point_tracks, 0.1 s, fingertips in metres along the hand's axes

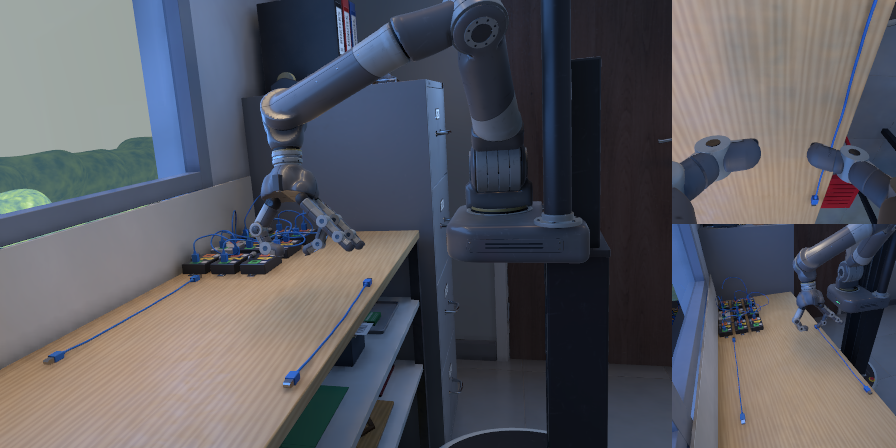R -83 59 1095, 7 100 -4, 95 -8 -30, 38, tips 0 -32 158, 30 124 157, 0 30 160, -30 123 159. Base. Camera 378, -9 -98 -19
0: (288.6, 192.5, 1.100)
1: (279.2, 254.2, 1.104)
2: (306.7, 252.3, 1.087)
3 thumb: (0.000, -0.032, 0.158)
4 index: (0.030, 0.124, 0.157)
5 middle: (0.000, 0.030, 0.160)
6 ring: (-0.030, 0.123, 0.159)
base: (0.000, 0.000, 0.000)

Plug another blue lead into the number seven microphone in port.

0: (287.8, 196.8, 1.045)
1: (277.1, 261.9, 1.045)
2: (306.4, 259.9, 1.028)
6 ring: (-0.030, 0.124, 0.157)
